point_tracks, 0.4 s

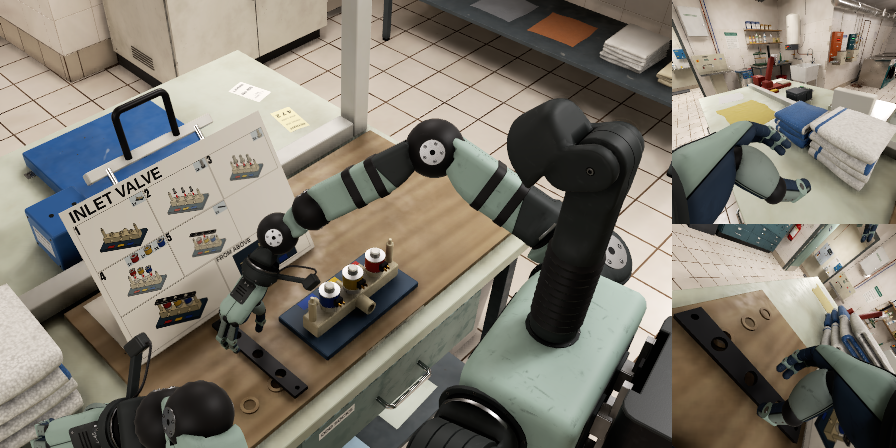R -158 197 1271, -1 73 68, -71 48 -52, 44, tips 13 11 105, 20 68 106, 5 68 106, -9 34 55. L -324 243 900, -32 10 94, 89 -31 34, 44, tips 13 -11 104, 19 -67 105, 5 -68 105, -8 -33 56. Camera 1060, 0 -73 -68
0: (239.3, 289.5, 1.189)
1: (259.0, 325.0, 1.287)
2: (230.6, 345.5, 1.254)
3: (0.013, 0.011, 0.105)
4: (0.020, 0.068, 0.106)
5: (0.005, 0.068, 0.106)
6: (-0.009, 0.034, 0.055)
10: (72.3, 436.0, 0.787)
11: (100.1, 408.6, 0.911)
12: (47.8, 429.2, 0.889)
13: (0.013, -0.011, 0.104)
14: (0.019, -0.067, 0.105)
15: (0.005, -0.068, 0.105)
16: (-0.008, -0.033, 0.056)

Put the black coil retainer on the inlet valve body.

0: (242.7, 293.8, 1.198)
1: (261.4, 329.2, 1.297)
2: (233.2, 349.7, 1.262)
3: (0.013, 0.010, 0.105)
5: (0.005, 0.068, 0.105)
10: (72.2, 436.2, 0.787)
11: (100.0, 408.8, 0.911)
12: (47.7, 429.4, 0.889)
13: (0.013, -0.010, 0.104)
